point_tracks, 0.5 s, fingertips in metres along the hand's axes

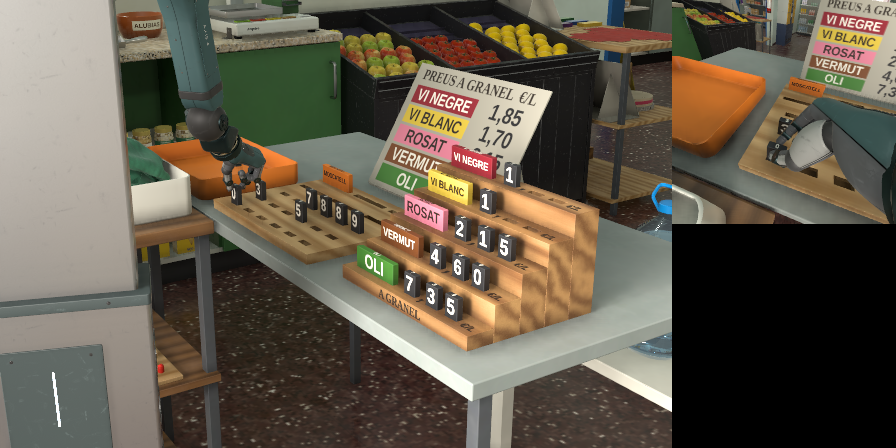R -205 -82 1960, -28 65 70, 88 -12 46, 4, tips 15 32 124, 16 60 126, 6 43 74. Base. Camera 1398, -1 -95 -33
0: (249.0, 142.6, 1.876)
1: (231.2, 184.1, 1.955)
2: (241.8, 183.0, 1.966)
3 thumb: (0.015, 0.032, 0.124)
4 index: (0.016, 0.060, 0.126)
5 middle: (0.006, 0.043, 0.074)
base: (0.000, 0.000, 0.000)

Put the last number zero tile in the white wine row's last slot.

0: (249.1, 143.9, 1.876)
1: (232.3, 185.3, 1.956)
2: (241.1, 184.3, 1.965)
3 thumb: (0.016, 0.041, 0.122)
4 index: (0.017, 0.049, 0.123)
5 middle: (0.007, 0.043, 0.071)
